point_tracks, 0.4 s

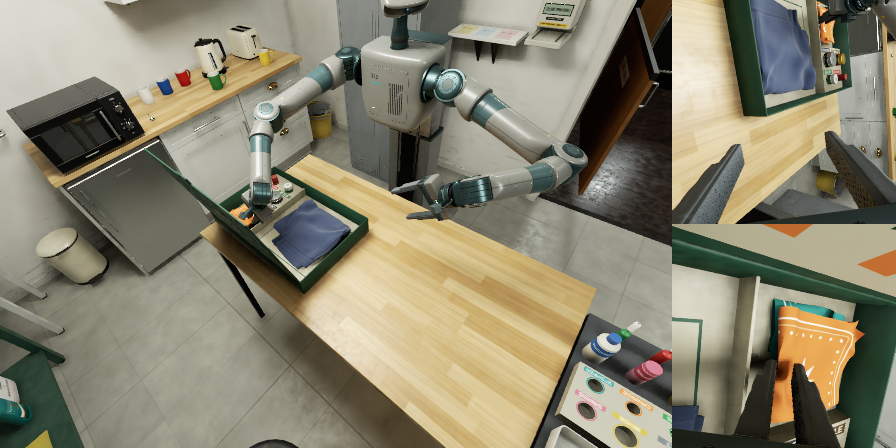R -353 -23 1330, -35 32 88, -66 -75 1, 18. L 218 -66 1018, -52 7 85, -54 -79 -27, 90. Base. Camera 978, -11 -67 -74
0: (255.1, 207.2, 1.224)
1: (254.4, 220.9, 1.330)
2: (248.6, 214.2, 1.330)
10: (431.6, 197.7, 0.916)
11: (394.2, 188.7, 1.003)
12: (410.6, 216.3, 1.033)
base: (0.000, 0.000, 0.000)

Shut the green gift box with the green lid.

0: (256.1, 205.1, 1.203)
1: (256.0, 219.9, 1.308)
2: (249.5, 212.6, 1.309)
